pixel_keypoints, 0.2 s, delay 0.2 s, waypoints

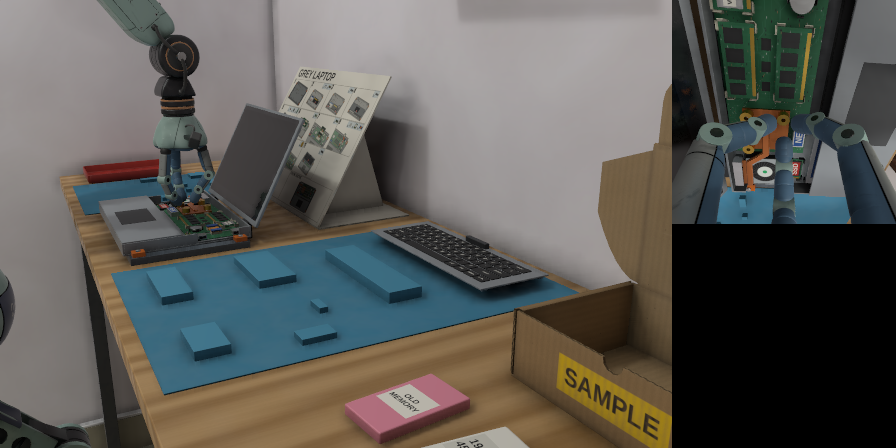R -280 -52 1228, 1 96 27, -100 1 2, 17, tips 0 -17 147, 14 8 147, -14 8 147. Base. Camera 345, -2 -96 -28

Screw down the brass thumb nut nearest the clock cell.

R344363501361459505337461497t500500501i500500500m499500500 B500500499
